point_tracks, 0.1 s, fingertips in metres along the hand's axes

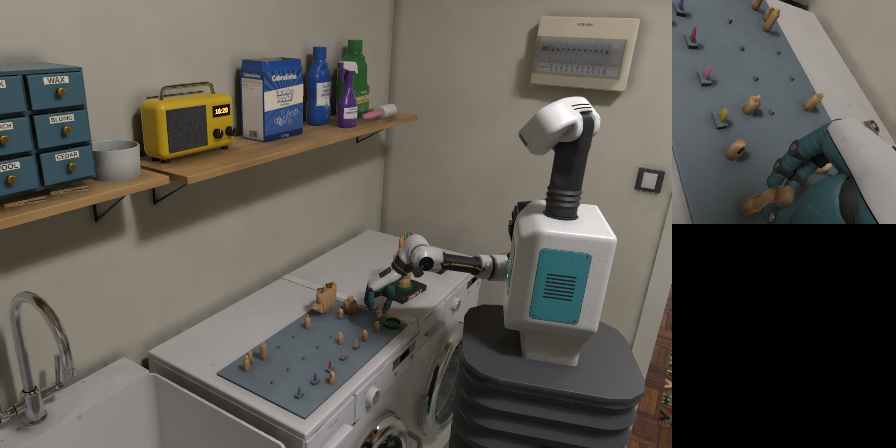R 131 262 1664, -3 93 35, -100 0 -10, 9, tips 16 33 124, 24 59 125, 6 57 125, -10 43 56, -22 42 51. Base. Camera 1761, 3 -94 -35
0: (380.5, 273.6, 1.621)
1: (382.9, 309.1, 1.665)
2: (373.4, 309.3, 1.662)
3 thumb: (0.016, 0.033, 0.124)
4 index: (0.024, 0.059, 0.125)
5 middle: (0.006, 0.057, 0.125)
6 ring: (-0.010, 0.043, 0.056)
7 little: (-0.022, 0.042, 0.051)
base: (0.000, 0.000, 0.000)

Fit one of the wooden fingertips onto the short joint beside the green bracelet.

0: (380.3, 274.4, 1.623)
1: (381.4, 310.0, 1.665)
2: (374.9, 310.1, 1.663)
3 thumb: (0.017, 0.046, 0.121)
4 index: (0.022, 0.053, 0.123)
5 middle: (0.006, 0.052, 0.123)
6 ring: (-0.011, 0.043, 0.055)
